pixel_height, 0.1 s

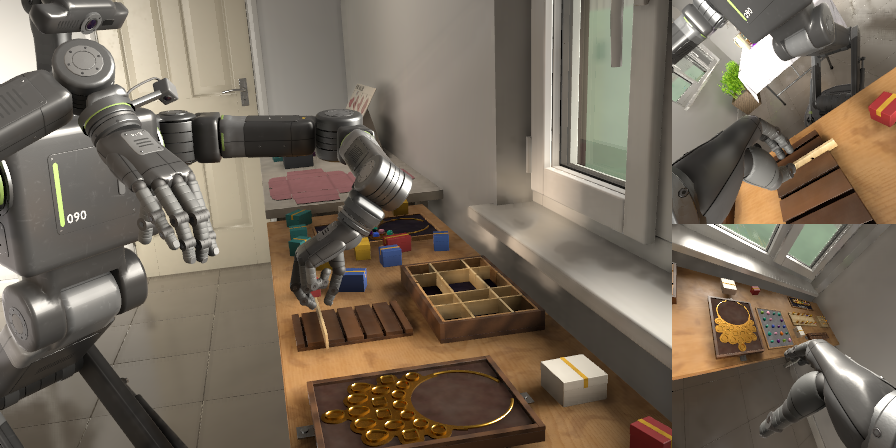R -211 209 711, 0 100 0, 79 0 -61, 96, tips 15 -12 123, 21 106 124, 4 106 125, -13 107 122, -28 104 102. L -62 405 970, -7 100 -1, 99 7 14, 13, tips 15 -33 124, 24 -61 126, 6 -61 125, -10 -40 66, -21 -40 59. Base. Camera 466, -2 28 96, 100 8 0

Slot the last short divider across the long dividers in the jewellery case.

L320305048500500500501t500500500i500500500m500500500r500500499l500500500 B500500500
